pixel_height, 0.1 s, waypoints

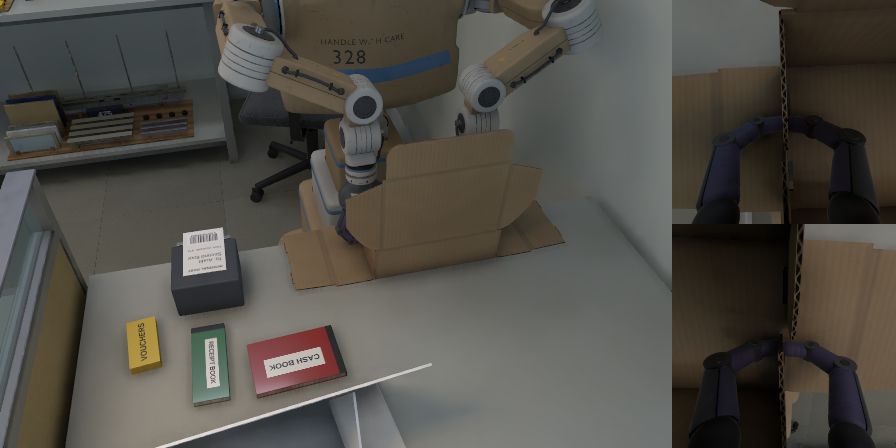R 40 829 850, 4 98 -20, -98 -1 -21, 0, tips 0 -9 130, 0 5 128. L 288 828 866, 10 88 -46, -98 0 -21, 0, tips 0 9 129, 0 -5 130. Base. Camera 832, -1 67 74, 100 2 0

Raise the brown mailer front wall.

R363243000500499500501t500518484i500475482 L483236000488501497500t500482484i500526481 B500500500
